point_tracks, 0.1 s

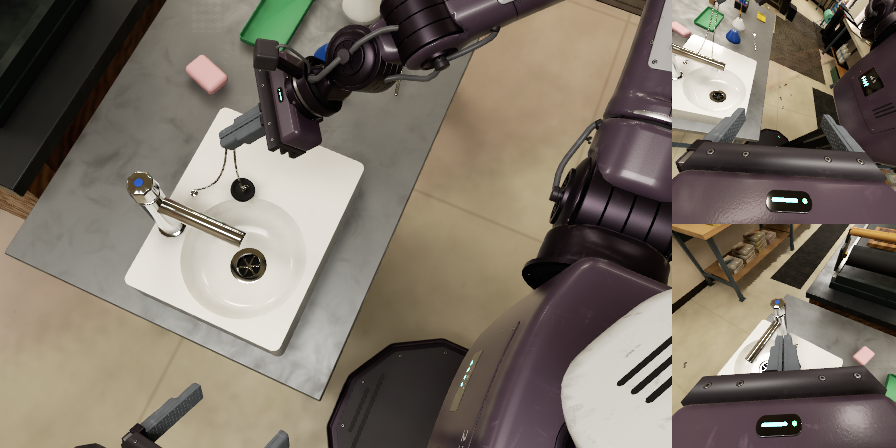R -131 -108 767, -78 33 53, -19 -94 30, 0. L -107 203 630, 56 -45 70, 83 26 -50, 110. Camera 1014, 0 -31 -95
0: (302.2, 95.1, 0.703)
1: (231.7, 144.1, 0.764)
2: (229.5, 129.7, 0.770)
10: (140.5, 509.1, 0.546)
11: (280.7, 447.2, 0.597)
12: (187.3, 394.2, 0.662)

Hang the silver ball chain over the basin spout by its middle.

0: (295.6, 100.7, 0.698)
1: (226.1, 152.7, 0.758)
2: (223.3, 138.2, 0.764)
10: (140.4, 509.2, 0.546)
11: (280.7, 447.5, 0.597)
12: (187.3, 394.2, 0.662)
